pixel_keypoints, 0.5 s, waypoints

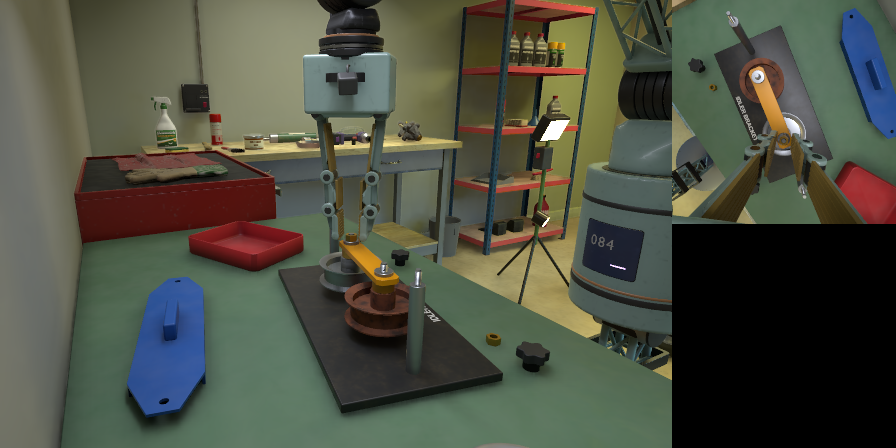R 23 -2 684, 1 96 27, -97 -6 23, 28. Camera 314, 0 -96 -28

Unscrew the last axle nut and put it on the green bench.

R515383502520501507508499498
